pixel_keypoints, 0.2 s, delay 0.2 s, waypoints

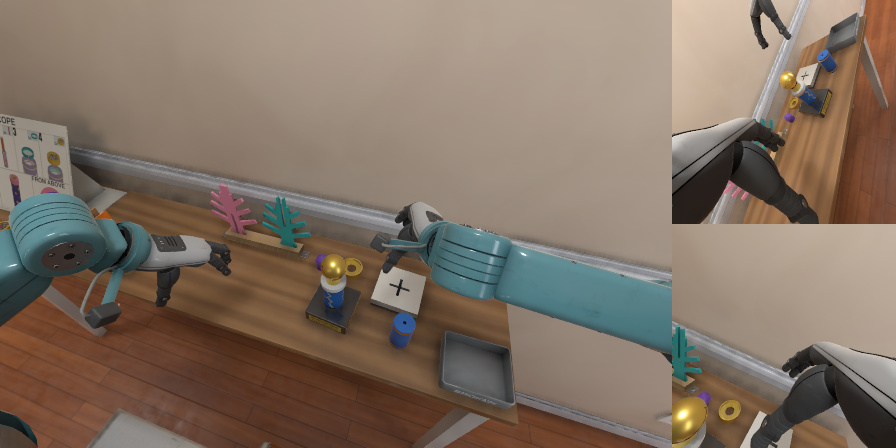R 109 32 533, -30 42 86, 36 -78 51, 91, tips 15 -7 124, 21 99 126, 4 99 125. L -245 103 508, -19 64 75, -74 40 -53, 96, tips 15 8 124, 21 -102 125, 4 -104 125. Base. Camera 1422, 0 -70 -71

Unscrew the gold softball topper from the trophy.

R597597587529610565552558537t500513501i500490500m500488500 L381543466353574538419583465t500497501i500504500m500502500 B500500500
